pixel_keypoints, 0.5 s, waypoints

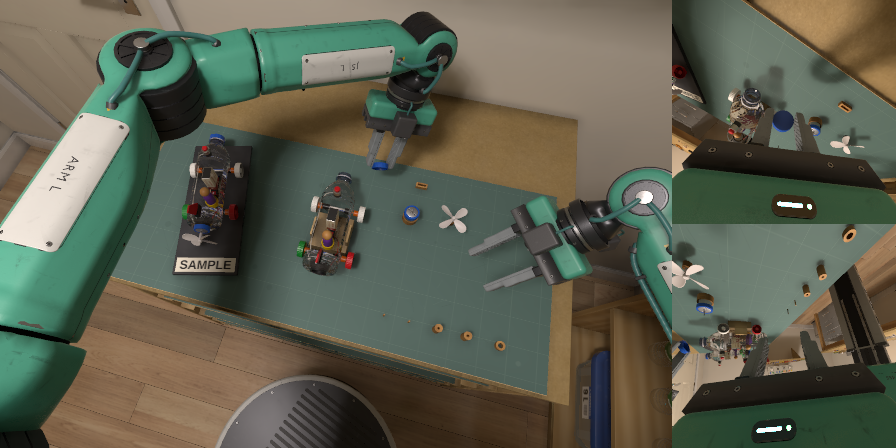R 226 66 562, -67 45 60, 27 89 -37, 46. L 83 -119 690, -23 68 70, 97 8 24, 29. Base. Camera 700, -3 -38 -93

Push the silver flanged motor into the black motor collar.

R671434639598463621612513627 L540318611521410555503398559 B501500500
